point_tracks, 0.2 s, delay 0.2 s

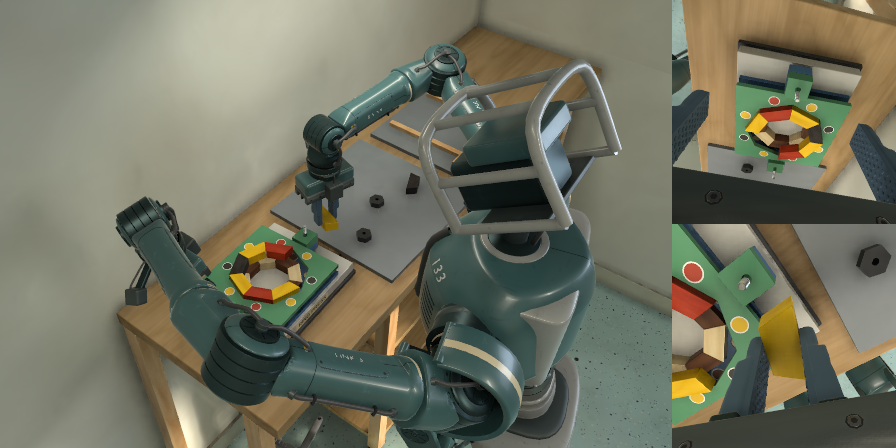R -22 -17 1419, 0 72 70, 84 -38 39, 25. L -240 109 1152, 17 53 83, -80 -42 43, 110. Base. Camera 1139, 0 -71 -70
0: (323.5, 170.1, 1.335)
1: (315.2, 218.7, 1.410)
2: (333.4, 210.6, 1.427)
10: (165.7, 252.5, 1.052)
11: (166.0, 269.9, 1.180)
12: (220.5, 305.7, 1.124)
base: (0.000, 0.000, 0.000)

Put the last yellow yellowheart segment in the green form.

0: (292.7, 196.9, 1.324)
1: (291.0, 242.3, 1.403)
2: (299.3, 238.5, 1.411)
10: (165.6, 252.5, 1.052)
11: (166.0, 269.8, 1.180)
12: (220.5, 305.7, 1.124)
